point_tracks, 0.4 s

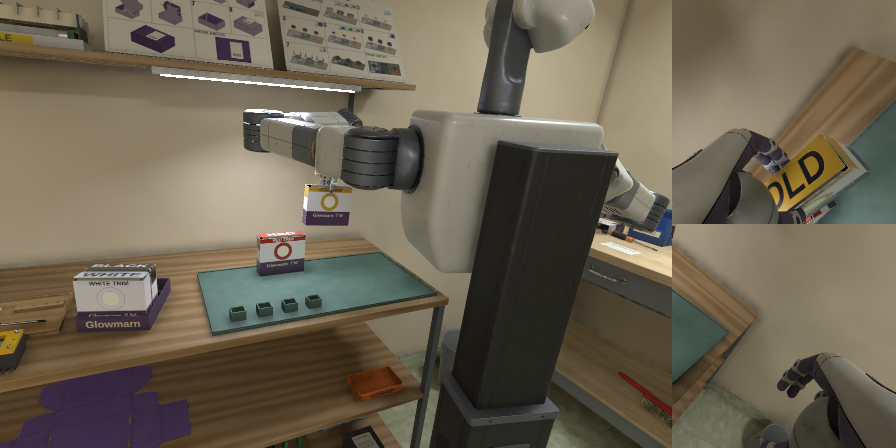R 436 -24 1277, -11 92 38, -42 -39 82, 55, tips 15 11 124, 23 82 125, 6 82 126, -10 40 66, -21 39 60. L -24 -117 1263, -19 98 4, 34 10 -94, 40, tips 15 -19 124, 24 -74 126, 6 -73 125, -10 -41 56, -22 -41 51. Camera 564, 7 -95 -31
0: (475.2, 181.3, 1.231)
1: (474.2, 220.3, 1.247)
2: (458.4, 211.7, 1.308)
3: (0.015, 0.011, 0.124)
4: (0.023, 0.082, 0.125)
5: (0.006, 0.082, 0.126)
6: (-0.010, 0.040, 0.066)
7: (-0.021, 0.039, 0.060)
10: (334.5, 151.3, 1.258)
11: (330.7, 187.5, 1.235)
12: (324.9, 187.3, 1.291)
13: (0.015, -0.019, 0.124)
14: (0.024, -0.074, 0.126)
15: (0.006, -0.073, 0.125)
16: (-0.010, -0.041, 0.056)
17: (-0.022, -0.041, 0.051)

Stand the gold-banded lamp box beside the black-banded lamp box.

0: (475.1, 181.3, 1.231)
1: (474.1, 220.3, 1.246)
2: (458.4, 211.7, 1.308)
3: (0.015, 0.012, 0.124)
6: (-0.010, 0.041, 0.066)
10: (301.1, 142.7, 1.195)
11: (295.6, 180.5, 1.177)
12: (292.6, 180.8, 1.220)
13: (0.016, -0.035, 0.121)
14: (0.023, -0.065, 0.124)
15: (0.006, -0.065, 0.123)
16: (-0.011, -0.043, 0.056)
17: (-0.022, -0.042, 0.051)
